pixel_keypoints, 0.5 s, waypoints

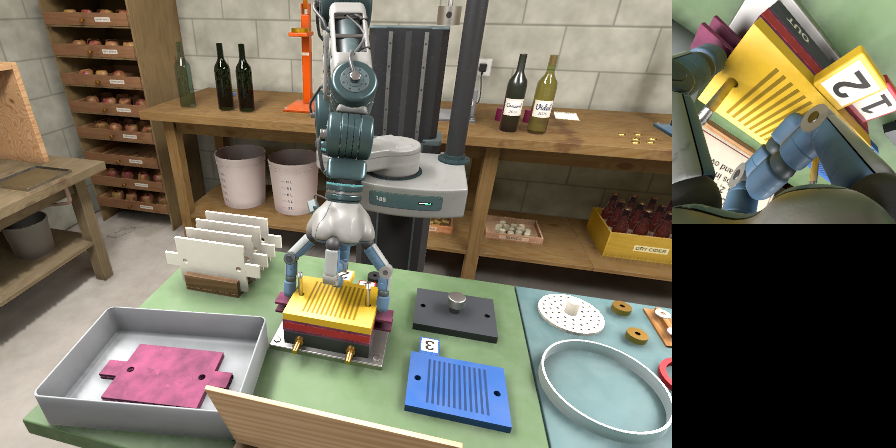R -2 119 685, -9 98 16, 97 12 -21, 138, tips 0 -77 157, -23 0 97, 0 80 157, 14 0 130. Base. Camera 510, 1 -88 -48

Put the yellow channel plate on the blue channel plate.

R505454460456555460542575463t500507502i499500501m500482502r502500498 B500500500
